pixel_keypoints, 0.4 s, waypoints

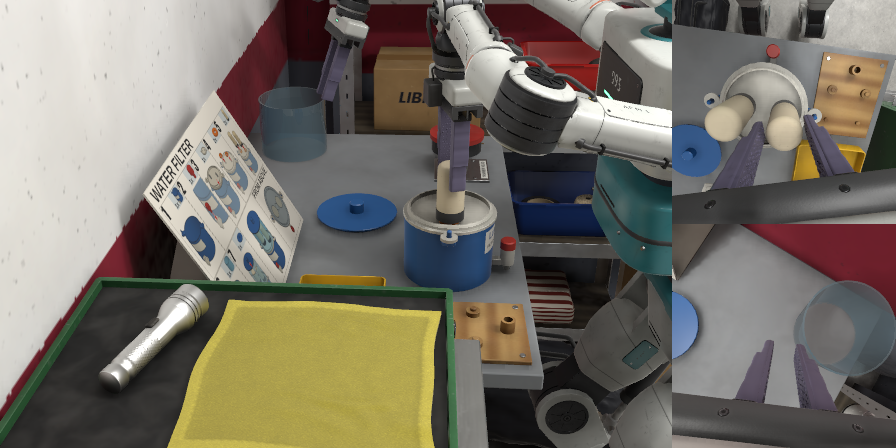R -22 -282 1768, -30 88 37, -28 -45 85, 28. L 182 -77 1309, 3 88 47, 17 46 -87, 53. Base. Camera 1535, -3 -88 -47

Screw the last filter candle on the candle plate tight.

R506221500 L616319500635432513592420487 B500500500
